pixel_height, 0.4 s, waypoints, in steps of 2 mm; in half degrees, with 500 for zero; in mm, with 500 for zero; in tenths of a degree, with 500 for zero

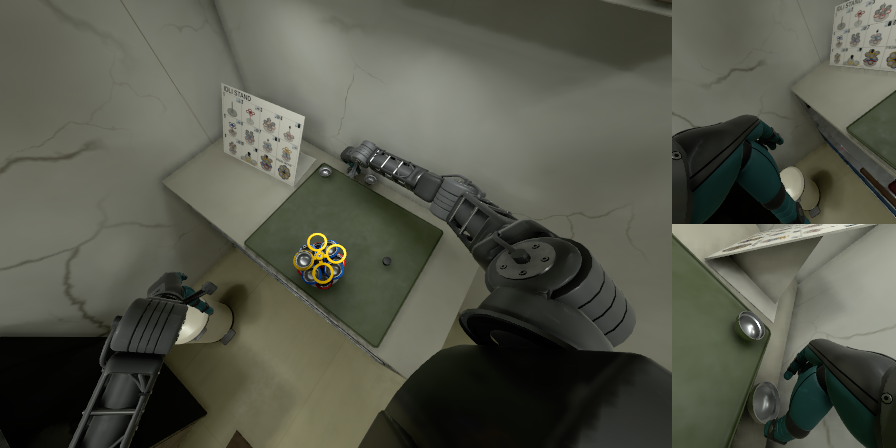R 72 776 684, 25 94 23, -67 0 74, 42, tips 15 7 124, 15 86 126, 6 44 74, -10 41 66. L -346 566 95, 0 100 0, 76 0 -65, 96, tips 15 12 123, 21 -106 124, 4 -106 125, -13 -107 122. Base. Camera 1673, 0 89 45, 100 0 0

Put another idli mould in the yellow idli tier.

R351169437502500501499t500502500i500499500m500500499r500500500 B500500500
